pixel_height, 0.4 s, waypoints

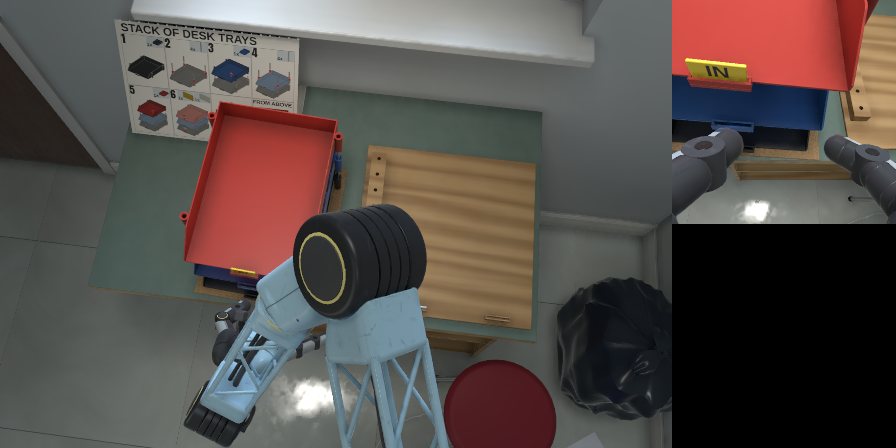R -139 1281 274, 18 65 73, 98 -7 -18, 61, tips 0 -43 176, 30 124 157, 0 41 178, -30 124 157. Camera 1522, 0 94 34, 100 0 0

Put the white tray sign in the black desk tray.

R341321166500497500501t500500500i500501500m500500500r500501499
